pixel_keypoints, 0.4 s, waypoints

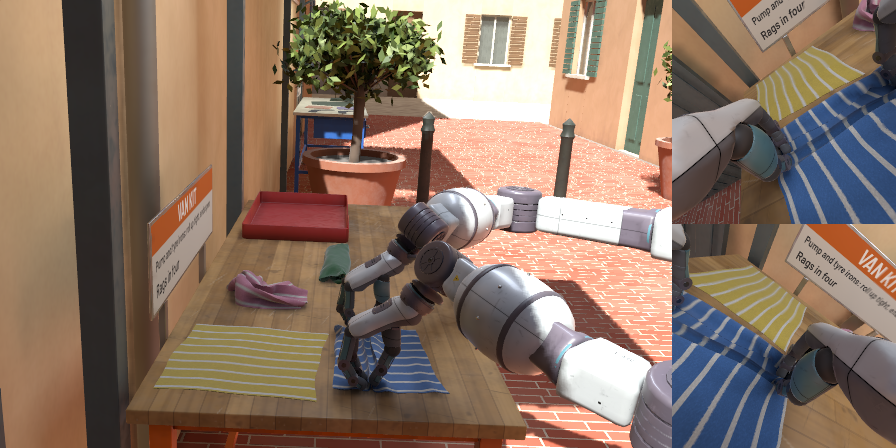R 60 221 1477, -5 97 26, -100 -5 -1, 3, tips 22 47 152, 30 70 154, 6 71 153. L 62 282 1249, -5 97 25, 100 5 1, 2, tips 22 -49 151, 29 -70 153, 6 -72 153. Base. Camera 1459, 4 -97 -26

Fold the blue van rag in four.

R530573500533650500520650500t500495501i500504501m500502501 L537636500541727500523725500t500507502i501495501m500498500 B500500500
